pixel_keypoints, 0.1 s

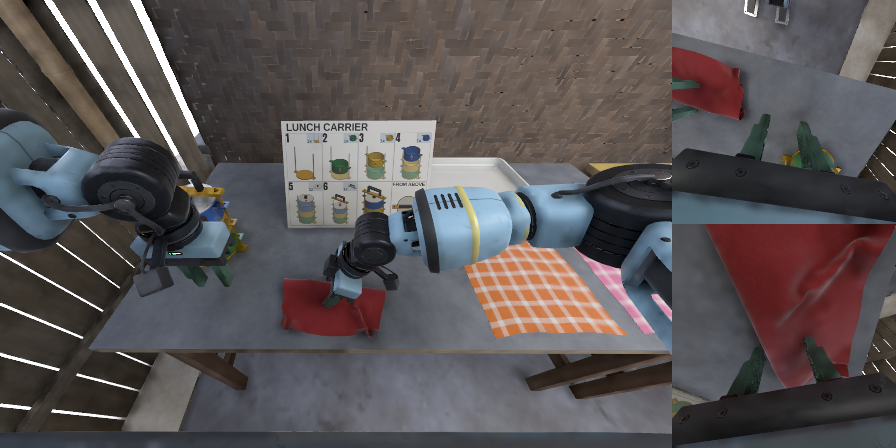R -13 154 523, -37 62 69, -11 71 -69, 52. L -215 96 395, 1 70 72, -100 1 1, 36. Base. Head 0 46. Camera 1304, 0 -70 -72

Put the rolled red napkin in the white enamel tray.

R515559500495579495491617505 L343512500
